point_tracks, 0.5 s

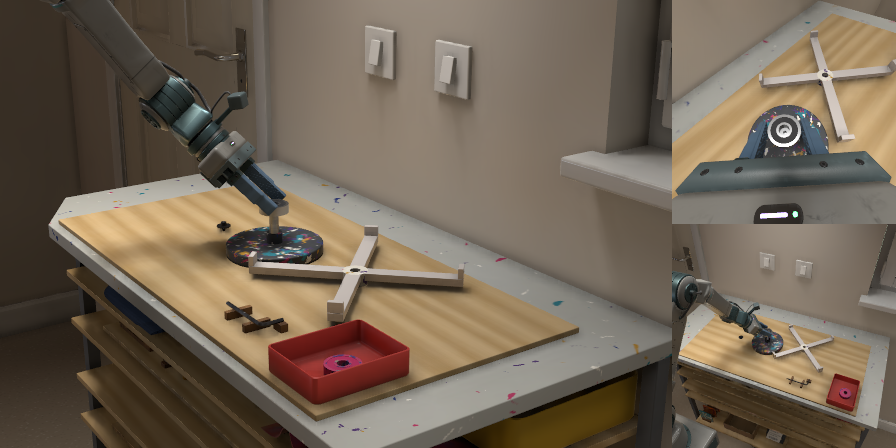R -100 -37 1655, 73 68 9, -19 33 -92, 46. Camera 599, -1 -95 -33
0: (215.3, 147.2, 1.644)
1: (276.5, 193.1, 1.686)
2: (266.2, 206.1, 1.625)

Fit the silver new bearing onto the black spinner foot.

0: (216.3, 162.3, 1.652)
1: (276.1, 209.0, 1.689)
2: (267.4, 220.3, 1.637)
